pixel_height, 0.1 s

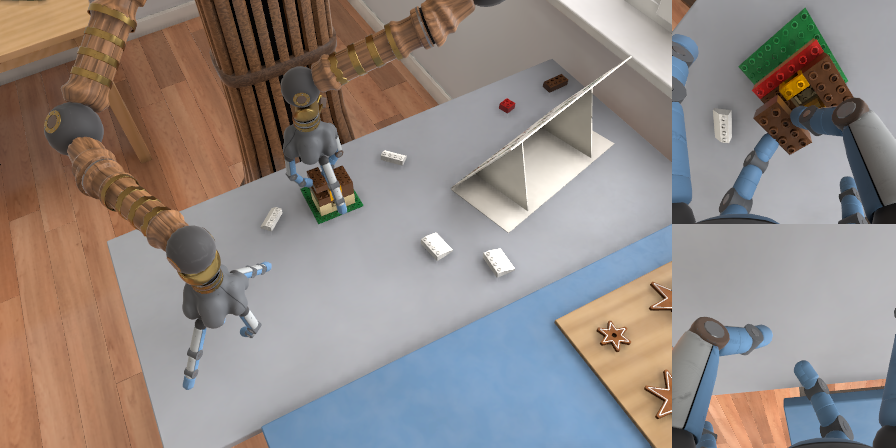R -319 1074 540, 0 100 0, 89 0 -46, 41, tips 0 -31 179, 144 0 159, 0 30 178, -146 0 158. L -150 1075 930, 0 100 0, 86 1 51, 26, tips 0 23 178, 115 0 177, 0 -22 178, -121 0 176. Base. Camera 1197, -8 81 59, 100 9 0

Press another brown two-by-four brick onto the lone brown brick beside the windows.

Ri502500498m500500500r500500500 L316179109500499500485t500483490i500500500m501526485r500500500 B500500500
